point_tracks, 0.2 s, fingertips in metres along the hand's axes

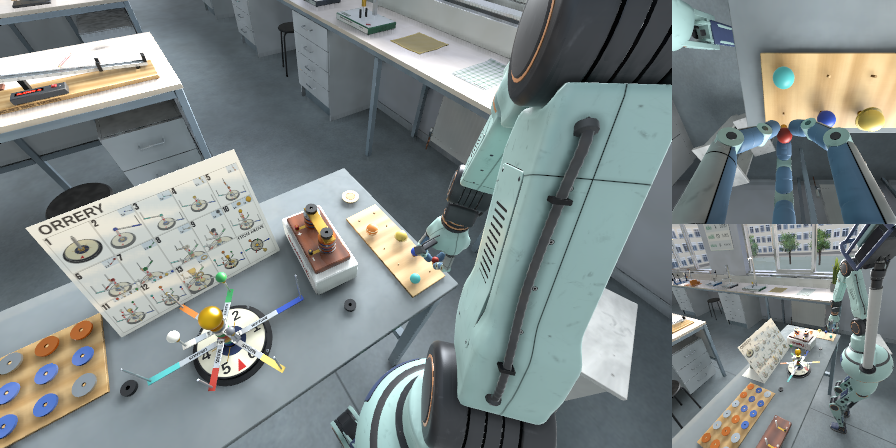R 254 91 723, 0 63 78, -4 -78 63, 13, tips 0 -14 147, 13 7 146, -13 8 146. Base. Camera 1540, 0 -63 -78
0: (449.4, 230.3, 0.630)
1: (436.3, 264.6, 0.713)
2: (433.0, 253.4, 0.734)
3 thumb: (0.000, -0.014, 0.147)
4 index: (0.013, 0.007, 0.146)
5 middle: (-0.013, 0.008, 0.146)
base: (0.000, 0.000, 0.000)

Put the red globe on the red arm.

0: (449.3, 227.6, 0.621)
1: (435.4, 260.4, 0.708)
2: (433.3, 253.6, 0.720)
3 thumb: (0.000, -0.012, 0.146)
4 index: (0.009, 0.005, 0.145)
5 middle: (-0.010, 0.006, 0.145)
